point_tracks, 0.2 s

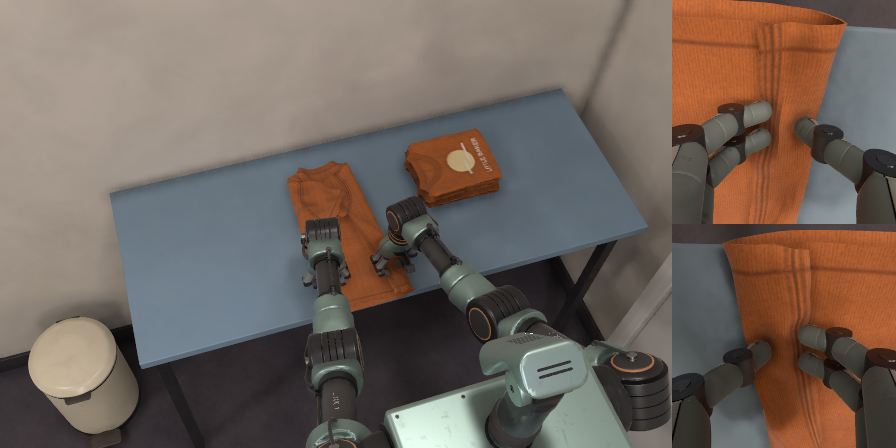R 135 102 1843, -8 52 85, -93 27 -25, 20, tips 0 -18 144, 12 18 146, -12 18 146. L -21 141 1817, 3 51 86, -96 27 -13, 17, tips 0 17 144, 12 -17 146, -12 -17 146. Base. Camera 1616, 1 -55 -84
0: (398.0, 240.4, 1.741)
1: (398.2, 262.7, 1.848)
2: (383.3, 267.3, 1.838)
3: (0.000, -0.018, 0.144)
4: (0.012, 0.018, 0.146)
5: (-0.012, 0.018, 0.146)
10: (324.1, 258.5, 1.714)
11: (318.8, 284.2, 1.815)
12: (333.5, 280.0, 1.819)
13: (0.000, 0.017, 0.144)
14: (0.012, -0.017, 0.146)
15: (-0.012, -0.017, 0.146)
base: (0.000, 0.000, 0.000)

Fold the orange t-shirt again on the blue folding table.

0: (399.1, 239.6, 1.741)
1: (395.6, 263.0, 1.846)
2: (388.1, 265.3, 1.841)
3: (0.000, 0.004, 0.134)
4: (0.012, 0.000, 0.140)
5: (-0.012, 0.001, 0.140)
10: (322.5, 258.9, 1.714)
11: (320.7, 283.5, 1.816)
12: (328.7, 281.2, 1.818)
13: (0.000, -0.003, 0.135)
14: (0.012, 0.000, 0.140)
15: (-0.012, 0.000, 0.140)
